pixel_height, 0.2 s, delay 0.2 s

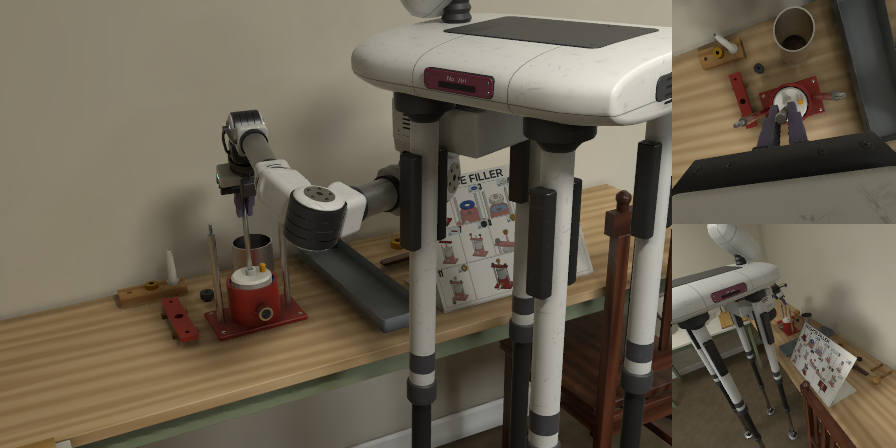R -232 627 1638, -14 92 37, 94 1 33, 11. Base. Camera 894, -2 38 93, 100 5 0

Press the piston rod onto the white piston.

R244213257500500500489
